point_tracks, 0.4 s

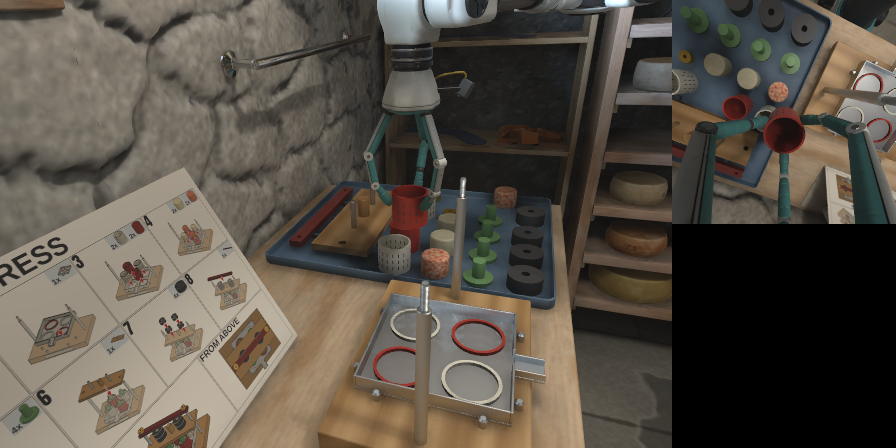R 122 -44 736, 6 90 44, -48 41 -77, 54, tips 0 -33 199, 29 17 199, -29 17 199. Base. Camera 453, -6 -90 -43
0: (409.7, 124.1, 0.683)
1: (416.5, 188.5, 0.765)
2: (400.6, 204.9, 0.708)
3: (0.000, -0.033, 0.199)
4: (0.029, 0.017, 0.199)
5: (-0.029, 0.017, 0.199)
base: (0.000, 0.000, 0.000)

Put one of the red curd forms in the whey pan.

0: (406.6, 154.3, 0.580)
1: (408.9, 226.8, 0.657)
2: (402.8, 246.0, 0.607)
3: (0.000, -0.020, 0.196)
4: (0.012, 0.007, 0.195)
5: (-0.011, 0.006, 0.194)
